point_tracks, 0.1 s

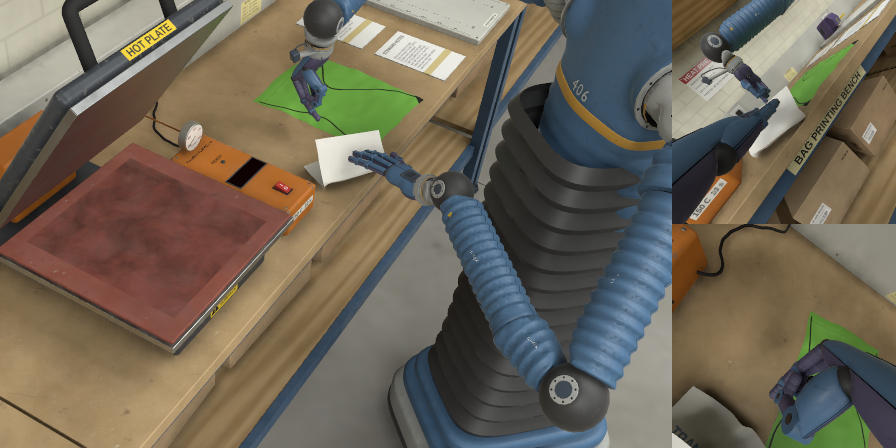R -44 -252 2066, 26 92 29, -60 -8 80, 0, tips 22 47 90, 15 42 142, 7 34 80, -9 31 71. L 118 -48 1982, -33 47 82, 56 80 -23, 31, tips 62 -120 84, 27 -161 111, 4 -172 117, -18 -163 112. Camera 2157, 11 -73 -68
0: (302.3, 63.7, 2.032)
1: (318.6, 114.1, 2.058)
2: (313.6, 114.2, 2.074)
3: (0.022, 0.047, 0.090)
4: (0.015, 0.042, 0.142)
5: (0.007, 0.034, 0.080)
6: (-0.009, 0.031, 0.071)
10: (409.8, 173.6, 1.884)
11: (394.8, 210.5, 1.976)
12: (381.8, 192.4, 1.988)
13: (0.062, -0.120, 0.084)
14: (0.027, -0.161, 0.111)
15: (0.004, -0.172, 0.117)
16: (-0.018, -0.163, 0.112)

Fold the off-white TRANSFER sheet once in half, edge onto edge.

0: (303.5, 71.0, 2.028)
1: (319.8, 121.5, 2.054)
2: (314.8, 121.5, 2.070)
3: (0.022, 0.048, 0.091)
4: (0.015, 0.043, 0.143)
6: (-0.009, 0.031, 0.070)
10: (409.9, 173.6, 1.883)
11: (394.9, 210.5, 1.976)
12: (381.9, 192.4, 1.988)
13: (0.062, -0.121, 0.084)
15: (0.005, -0.172, 0.118)
16: (-0.018, -0.162, 0.112)
